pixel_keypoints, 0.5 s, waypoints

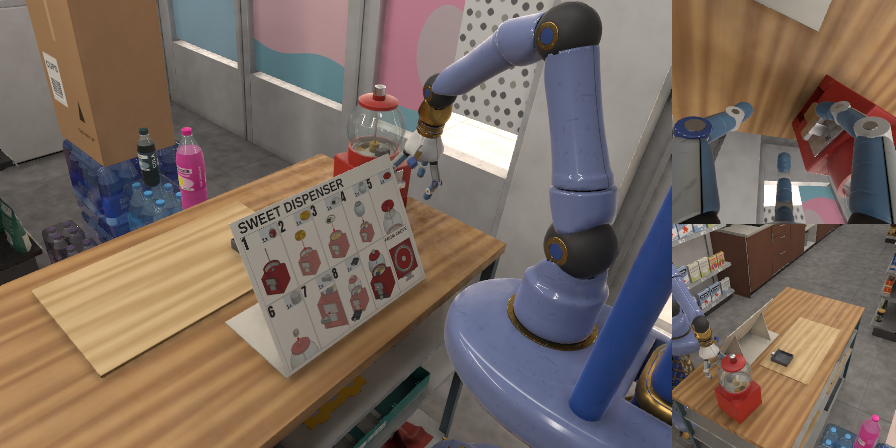R 193 -101 1270, -12 73 68, -55 -62 56, 81, tips 0 -48 147, 42 24 146, -42 25 146. Base. Camera 766, 5 -83 -56

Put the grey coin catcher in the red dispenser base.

R592330465591409472571384461t500515500i488493500m512493500
